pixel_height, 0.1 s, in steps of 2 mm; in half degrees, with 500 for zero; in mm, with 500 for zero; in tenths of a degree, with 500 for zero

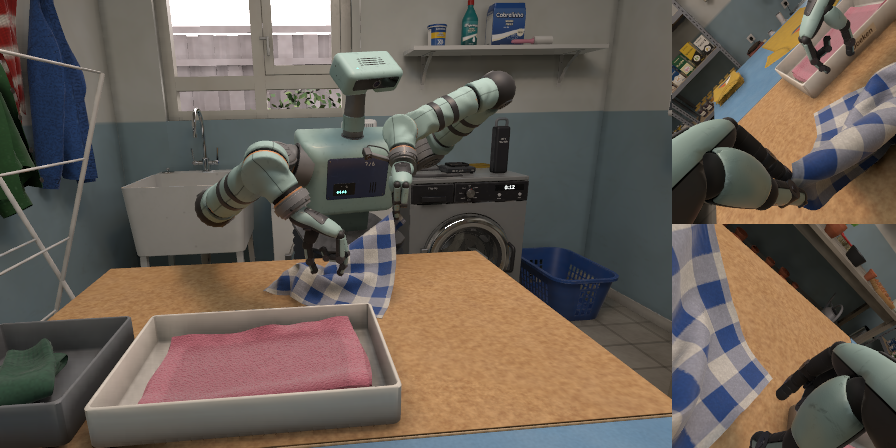R -21 259 682, 0 100 1, 97 0 -24, 20, tips 13 17 104, 13 63 106, 5 37 62. L 126 209 871, -8 99 -7, -4 7 100, 0, tips 12 -35 106, 14 -46 106, 5 -38 53. Base. Camera 1161, -1 25 97, 100 2 0

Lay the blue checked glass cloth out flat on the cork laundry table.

R339272447500491500494t501506500i501493499m500500499 L396213476t504470486i506529485m500500500 B500500500
